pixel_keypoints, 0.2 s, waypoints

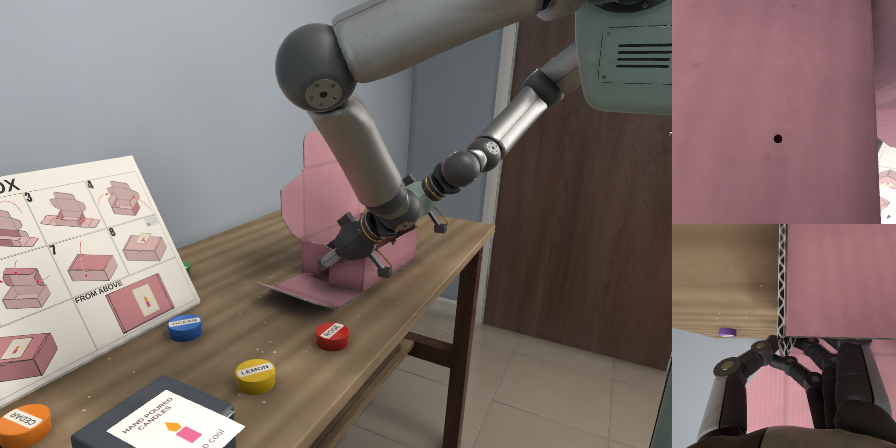R 117 -3 1166, -64 49 60, -50 32 -80, 7, tips 0 -12 144, 23 23 145, 0 13 147, -23 -14 138. L -22 83 1021, -58 48 66, -58 33 -75, 0, tips 0 6 141, 23 -11 145, 0 -8 145, -23 -6 144. Base. Camera 423, 2 -95 -30

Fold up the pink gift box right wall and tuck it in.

R584460500549498498546502503t500526485i500491497m500478491r500500501 L525530504487568504492563504t500479487i500515494m500511494r500508495 B500500500
